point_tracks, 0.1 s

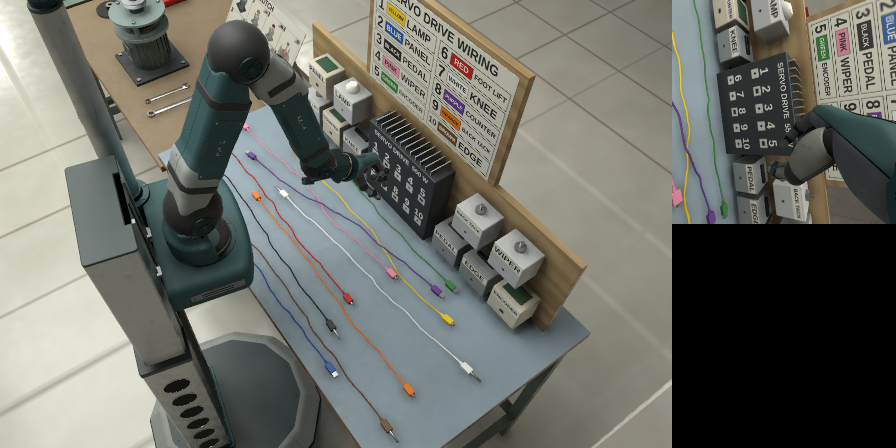R 107 -85 1432, 51 64 57, 45 -77 46, 13, tips 15 27 124, 16 66 125, 6 44 74. Base. Camera 2158, 0 -59 -80
0: (354.8, 152.4, 1.364)
1: (376.6, 192.8, 1.424)
2: (382.2, 182.7, 1.440)
3: (0.015, 0.027, 0.124)
4: (0.016, 0.066, 0.125)
5: (0.006, 0.044, 0.074)
base: (0.000, 0.000, 0.000)

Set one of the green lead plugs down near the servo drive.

0: (366.3, 178.1, 1.390)
1: (390.7, 217.8, 1.438)
2: (396.4, 207.5, 1.455)
3: (0.015, 0.026, 0.124)
4: (0.015, 0.067, 0.125)
5: (0.006, 0.044, 0.073)
